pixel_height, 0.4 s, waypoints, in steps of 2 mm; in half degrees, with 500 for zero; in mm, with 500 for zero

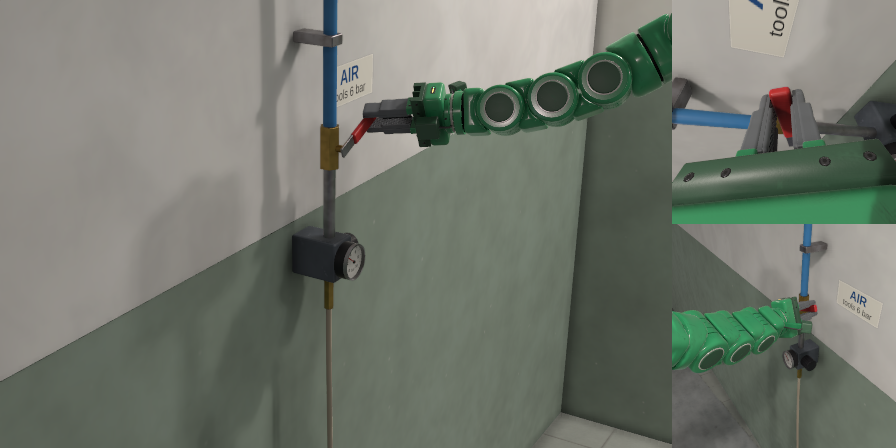R 64 499 1774, -96 13 24, 21 91 35, 20. Camera 1769, 0 36 93, 100 -1 0

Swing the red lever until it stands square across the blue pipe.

R373131622468498518480
